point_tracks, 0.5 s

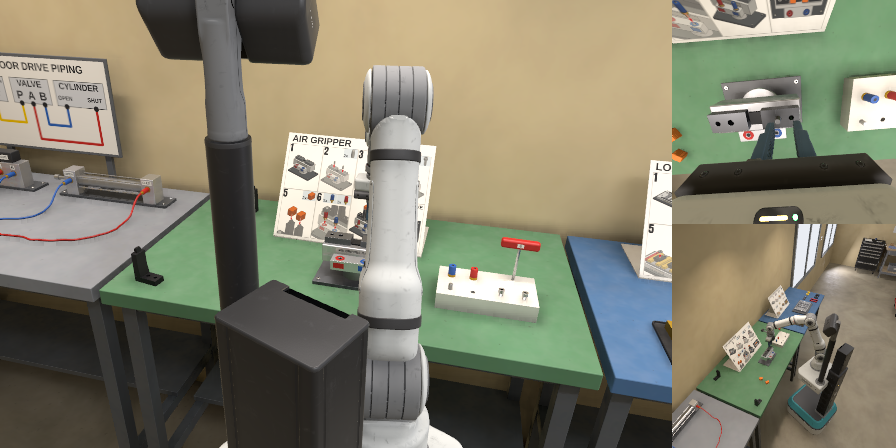R 98 5 1218, -1 90 43, 97 12 -21, 26. Base. Camera 678, 2 -90 -43
0: (379.7, 177.0, 1.166)
1: (367.5, 224.1, 1.223)
2: (386.8, 226.4, 1.213)
base: (0.000, 0.000, 0.000)

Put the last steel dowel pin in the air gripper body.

0: (419.0, 191.4, 1.130)
1: (404.6, 239.3, 1.187)
2: (424.8, 241.8, 1.177)
